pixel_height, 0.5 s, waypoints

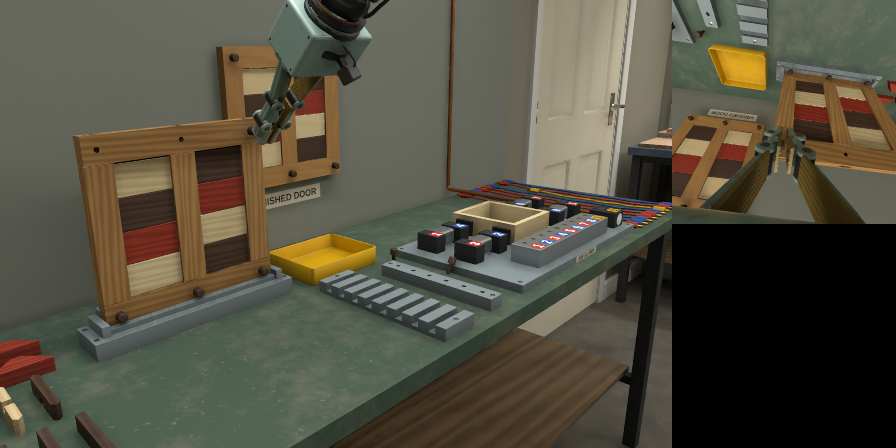R -122 107 973, -49 70 51, -72 0 -69, 6. Base. Camera 412, -1 28 96, 100 3 0

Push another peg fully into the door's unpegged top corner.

R283129305499501499524 B500500500
